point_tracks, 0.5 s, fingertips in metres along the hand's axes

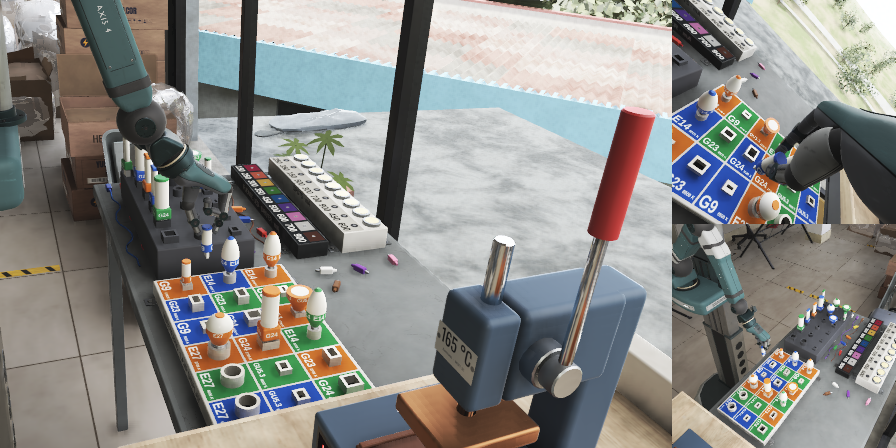R -230 7 1219, -10 90 42, 91 -9 41, 5, tips 15 31 124, 16 59 125, 7 44 63. Base. Camera 787, 10 -90 -42
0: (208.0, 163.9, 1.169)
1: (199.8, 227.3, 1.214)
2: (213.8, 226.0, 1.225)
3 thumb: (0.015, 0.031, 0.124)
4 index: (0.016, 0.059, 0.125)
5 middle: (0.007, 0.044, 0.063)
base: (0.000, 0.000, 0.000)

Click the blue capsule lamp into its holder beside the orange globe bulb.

0: (209.4, 220.6, 1.202)
1: (202.6, 280.0, 1.249)
2: (213.4, 278.8, 1.257)
3 thumb: (0.017, 0.043, 0.121)
4 index: (0.017, 0.049, 0.122)
5 middle: (0.007, 0.045, 0.063)
